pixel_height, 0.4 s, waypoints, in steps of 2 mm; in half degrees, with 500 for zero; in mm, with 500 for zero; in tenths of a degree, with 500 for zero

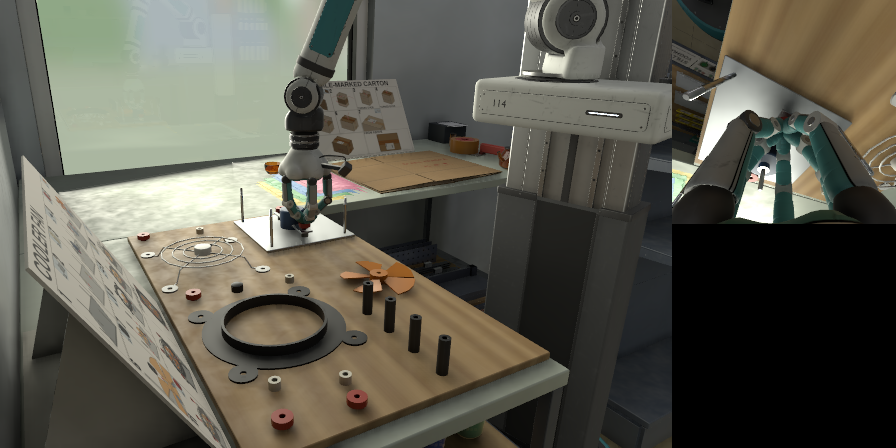R -61 361 1063, 0 100 0, -100 0 -6, 2, tips 0 -11 144, 8 -4 143, 4 5 143, -6 7 143, -7 -3 143. Base. Camera 1243, 0 33 94, 100 -1 0

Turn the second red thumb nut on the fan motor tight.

R304218439500600500499t500510494i487506491m492489491r509489491l513505491
